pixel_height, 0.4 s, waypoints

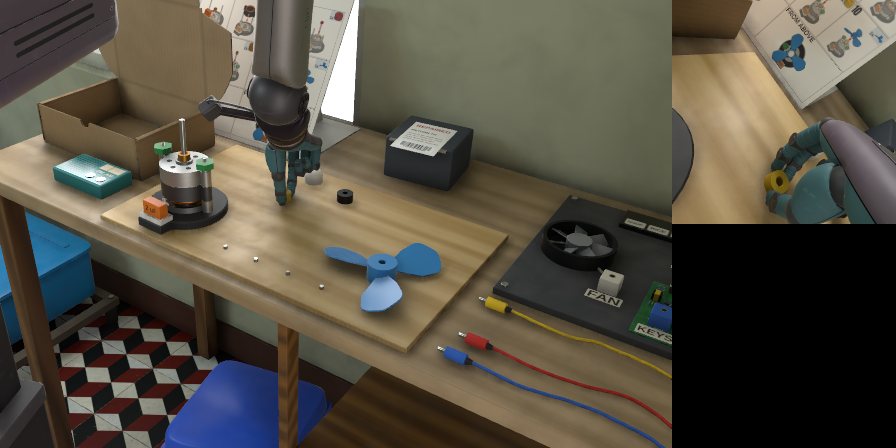R -64 558 1030, 0 100 2, 13 -2 99, 16, tips 15 29 124, 24 62 125, 7 60 126, -10 40 64, -21 39 58. Base. Camera 583, 2 51 86, 100 -3 0

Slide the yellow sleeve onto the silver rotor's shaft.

R266161079500499500485t500510498i499496499m500494498r500500496l500500497 B500500500
